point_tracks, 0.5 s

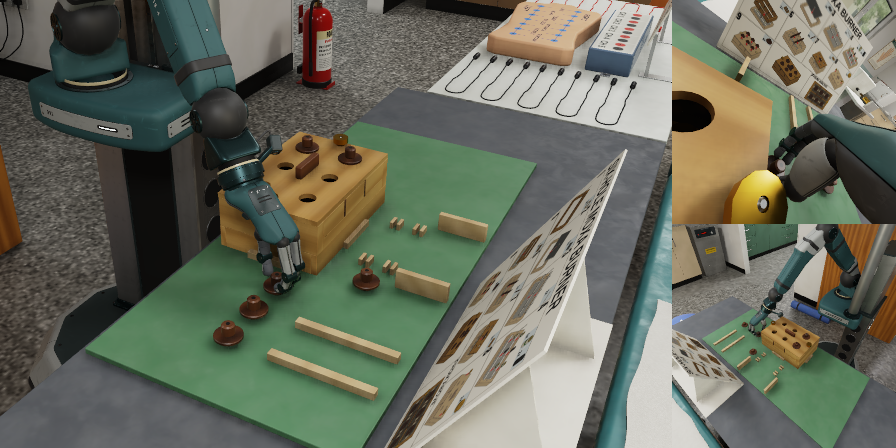R -85 72 1062, -3 85 53, 61 44 -66, 26, tips 15 26 124, 24 68 125, 6 68 125. Base. Camera 664, 3 -85 -53
0: (274.2, 201.0, 0.998)
1: (266.3, 266.0, 1.078)
2: (284.3, 281.8, 1.047)
3: (0.015, 0.026, 0.124)
4: (0.024, 0.068, 0.125)
5: (0.006, 0.068, 0.125)
base: (0.000, 0.000, 0.000)

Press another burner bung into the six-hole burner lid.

0: (274.2, 200.6, 0.998)
1: (269.2, 268.0, 1.072)
2: (281.6, 278.7, 1.051)
3: (0.015, 0.034, 0.124)
4: (0.024, 0.058, 0.125)
5: (0.006, 0.060, 0.125)
